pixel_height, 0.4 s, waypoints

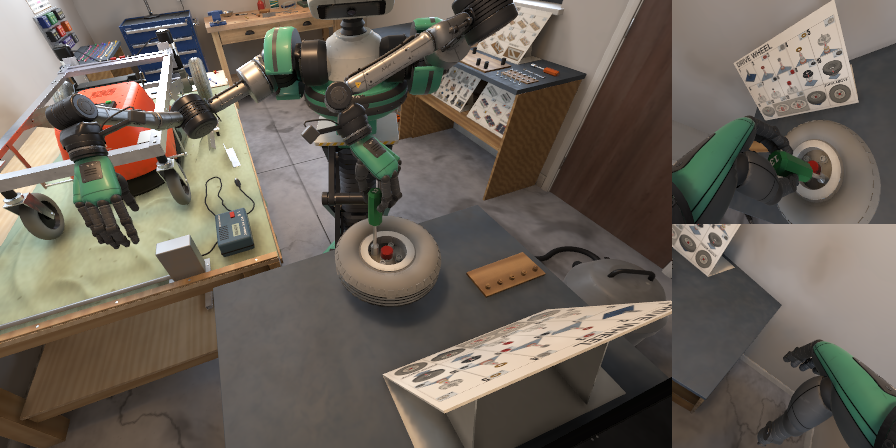R -449 409 471, 0 100 0, 39 0 -92, 95, tips 15 -8 124, 21 102 126, 4 102 125, -12 103 122, -27 100 104. L 54 433 523, -1 100 0, -76 -1 65, 23, tips 15 -27 124, 24 -65 125, 6 -65 125, -10 -43 56, -22 -42 51. Base. Camera 690, -5 69 73, 100 7 0

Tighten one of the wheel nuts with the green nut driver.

R131221281500500500501t500499500i500501499m500500500l500501499 L375199258500500500485t501480494i498510497m500510496r500500500l501501501 B500500500
